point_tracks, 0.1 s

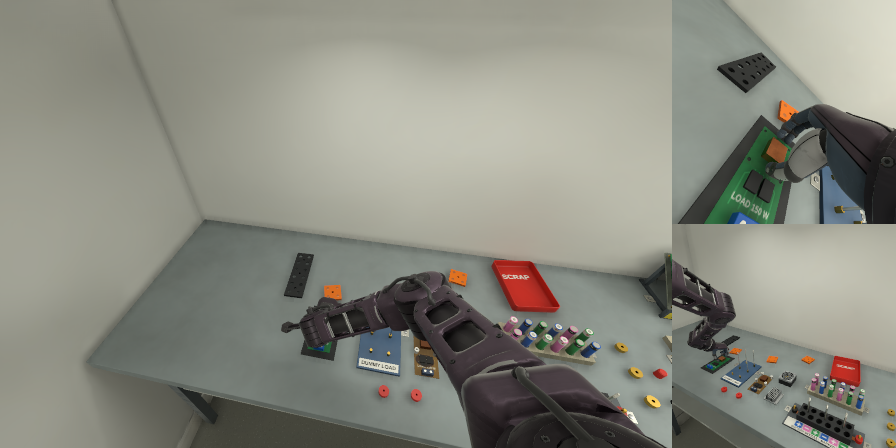R -31 269 805, 3 67 74, 19 -73 66, 35, tips 13 16 105, 20 63 105, 5 64 105, -8 33 55, -18 33 50. Base. Camera 758, 0 -75 -66
0: (321.7, 297.9, 0.716)
1: (322.1, 327.5, 0.787)
2: (326.2, 309.0, 0.823)
3: (0.013, 0.016, 0.105)
4: (0.020, 0.063, 0.105)
5: (0.005, 0.064, 0.105)
6: (-0.008, 0.033, 0.055)
7: (-0.018, 0.033, 0.050)
base: (0.000, 0.000, 0.000)

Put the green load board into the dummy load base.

0: (321.5, 299.1, 0.721)
1: (322.0, 328.5, 0.792)
2: (326.1, 309.9, 0.829)
5: (0.005, 0.063, 0.105)
6: (-0.008, 0.034, 0.055)
